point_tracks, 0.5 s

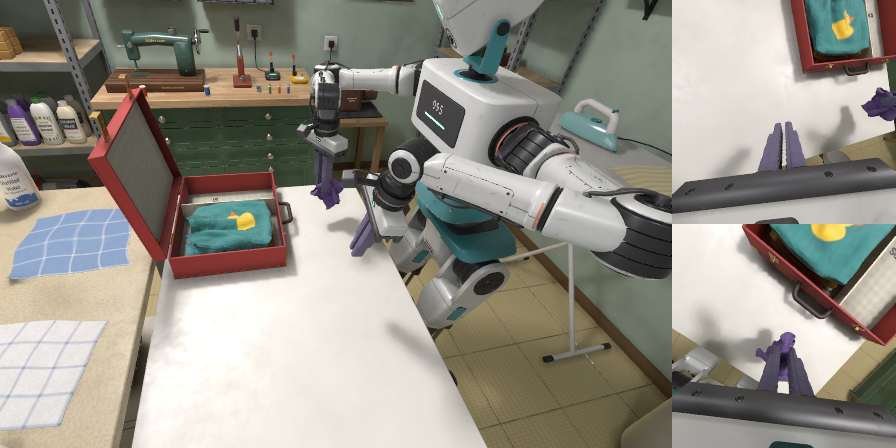R -39 -111 1020, -7 78 63, -66 -51 55, 14. L 46 52 752, -29 59 75, -17 -81 57, 7. Base. Camera 681, 7 -77 -63
0: (323.8, 147.1, 0.945)
1: (325.3, 187.4, 1.011)
2: (318.0, 182.2, 1.030)
10: (377.9, 213.1, 0.661)
11: (355.2, 242.1, 0.759)
12: (357.7, 252.6, 0.744)
base: (0.000, 0.000, 0.000)

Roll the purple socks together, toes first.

0: (335.2, 163.8, 0.932)
1: (335.7, 203.2, 0.999)
2: (328.6, 198.1, 1.016)
10: (377.9, 213.1, 0.661)
11: (355.1, 241.7, 0.760)
12: (357.8, 252.9, 0.744)
